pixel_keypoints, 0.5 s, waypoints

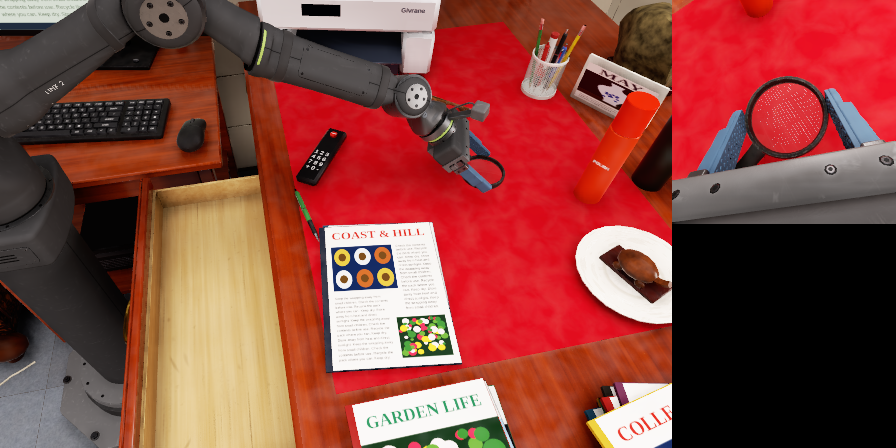R 285 -107 922, 74 51 44, -17 77 -61, 83. Camera 838, -1 -62 -78

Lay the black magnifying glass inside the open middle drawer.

R603345470643379470644429475
